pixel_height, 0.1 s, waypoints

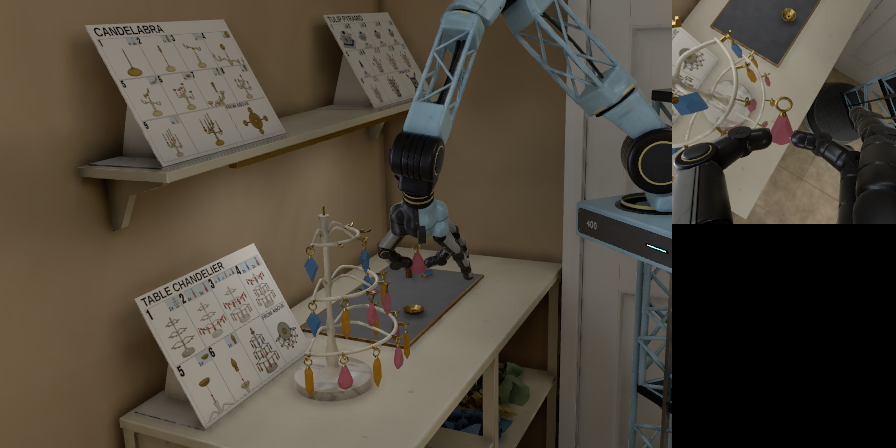R 145 494 1502, 4 90 44, 100 -3 -2, 22, tips 0 -27 158, 30 94 176, 0 19 160, -30 94 176. Base. Camera 788, -1 26 97, 100 5 0

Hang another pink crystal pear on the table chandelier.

R407264303505487501486t500505497i500500500m500492496r500500500 B500500500
